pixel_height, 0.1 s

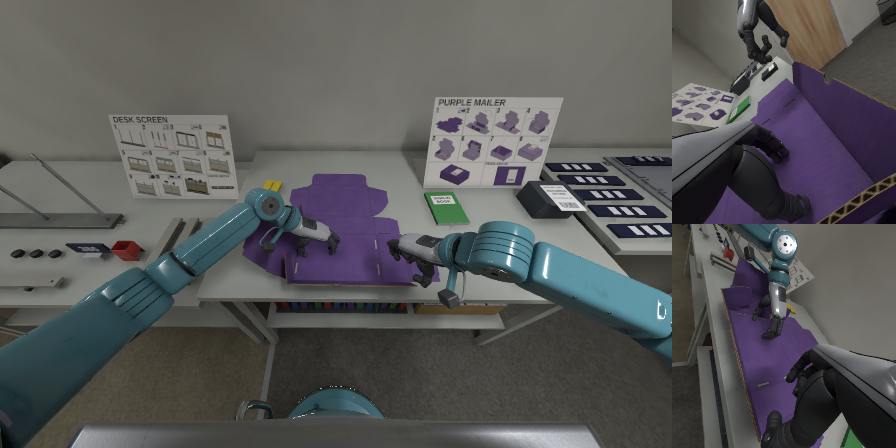R 159 460 253, 0 100 1, -56 -1 83, 28, tips 16 16 109, 17 75 107, 6 44 74. L -51 543 353, 1 100 0, -99 1 -15, 59, tips 16 -9 124, 21 -83 125, 4 -83 125. Base. Head 0 50. Camera 559, 0 76 64, 100 0 0

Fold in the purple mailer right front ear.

R404279072499513500501t500500497i499502501m500500500 L316254000499500502499t499498500i499499500m500499500 E501500
